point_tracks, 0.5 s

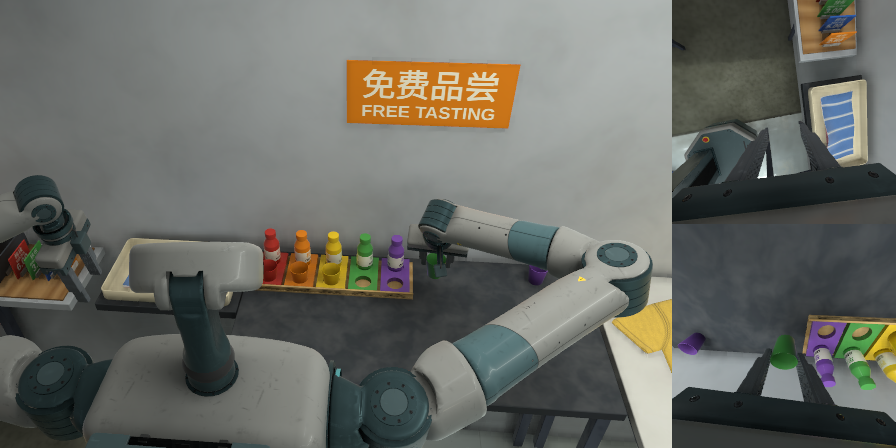R 238 86 1412, 12 36 93, -98 -12 18, 45. L -524 126 1260, 3 65 76, 9 -76 65, 59. Base. Camera 1076, -1 -77 -63
0: (437.0, 242.7, 1.301)
1: (449.1, 261.1, 1.406)
2: (421.5, 257.5, 1.418)
10: (66.8, 247.2, 1.169)
11: (94.4, 267.3, 1.285)
12: (80.9, 297.9, 1.234)
base: (0.000, 0.000, 0.000)

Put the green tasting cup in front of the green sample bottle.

0: (383.0, 239.7, 1.318)
1: (395.8, 257.1, 1.426)
2: (369.8, 255.3, 1.433)
10: (66.7, 247.3, 1.169)
11: (94.3, 267.4, 1.285)
12: (80.8, 298.0, 1.234)
